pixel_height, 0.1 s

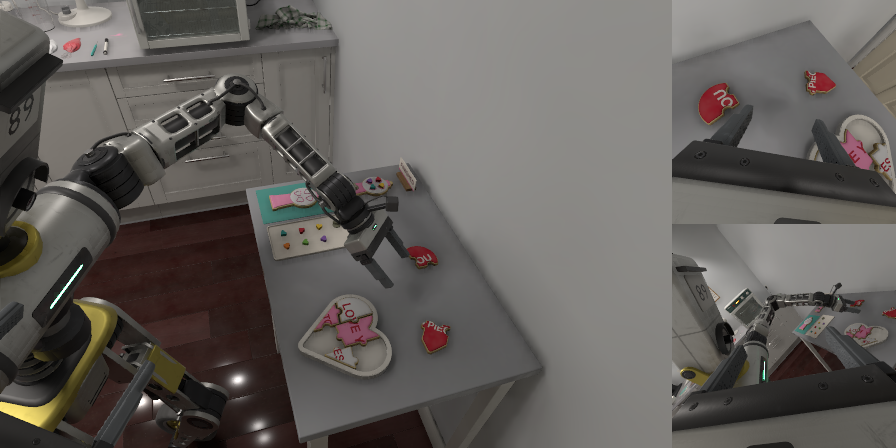R -215 348 186, 17 18 97, 89 39 -23, 110. L 146 714 582, 62 71 -33, -46 -1 -89, 83. Base. Camera 790, 2 71 70, 100 -3 0

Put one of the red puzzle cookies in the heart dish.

R076349442 L403256073500468499500 B500500500
